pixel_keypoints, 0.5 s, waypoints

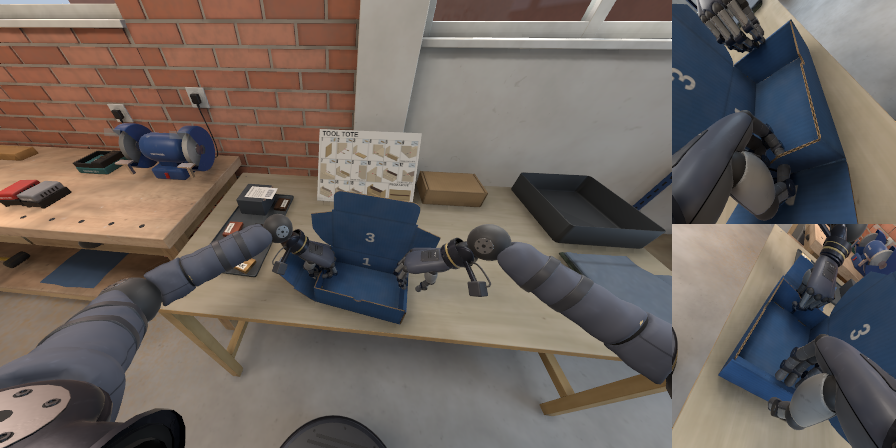R 201 165 597, 0 73 69, -95 -22 23, 22, tips 15 28 125, 21 65 125, 4 65 125, -13 66 122, -28 68 109. L -40 162 684, 1 72 69, -100 0 1, 0, tips 16 -36 106, 19 -51 108, 6 -45 63, -10 -43 56, -22 -41 51. Base. Head 11 43. Camera 616, 0 -73 -68

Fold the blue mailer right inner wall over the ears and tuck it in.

R584554523582598517563590521t500500500m500501501r500501500l501501500 L484543509481580506490580506t506479486i505519485m500500501r500501501l501500500 B500500500
